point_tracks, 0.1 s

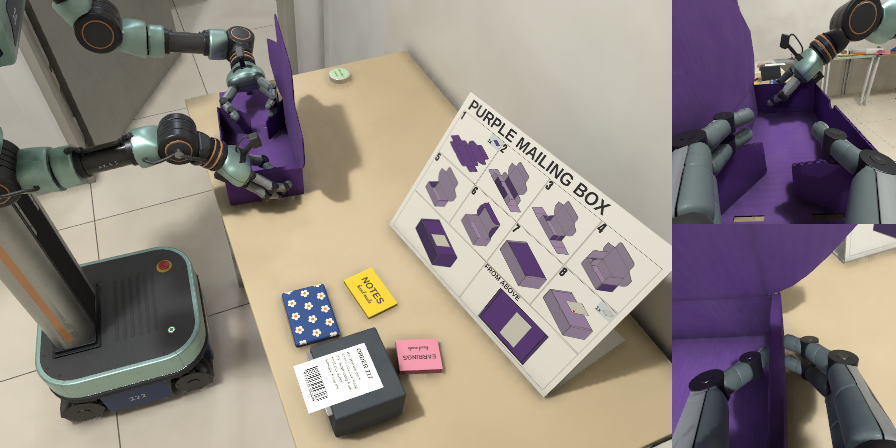R -111 -80 1104, 74 31 60, 22 74 -64, 6, tips 0 -18 143, 12 6 145, -12 6 145. L -186 -249 1192, 22 81 -55, -97 23 -5, 61, tips 0 38 145, 12 -39 146, -12 -41 147. Base. Camera 1623, -1 -65 -76
0: (231.3, 162.0, 1.031)
1: (280.1, 179.6, 1.112)
2: (282.0, 188.4, 1.095)
3: (0.000, -0.018, 0.143)
4: (0.012, 0.006, 0.145)
5: (-0.012, 0.006, 0.145)
10: (244.3, 75.3, 1.258)
11: (233.3, 114.7, 1.190)
12: (268.9, 106.7, 1.194)
13: (0.000, 0.038, 0.145)
14: (0.012, -0.039, 0.146)
15: (-0.012, -0.041, 0.147)
base: (0.000, 0.000, 0.000)

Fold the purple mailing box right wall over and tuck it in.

0: (232.1, 164.8, 1.040)
1: (280.3, 183.2, 1.120)
2: (281.9, 190.0, 1.107)
3: (0.000, -0.011, 0.141)
4: (0.012, -0.007, 0.140)
5: (-0.012, -0.005, 0.140)
10: (243.1, 81.1, 1.270)
11: (231.5, 119.9, 1.201)
12: (267.5, 112.0, 1.205)
13: (0.000, 0.039, 0.145)
15: (-0.012, -0.039, 0.147)
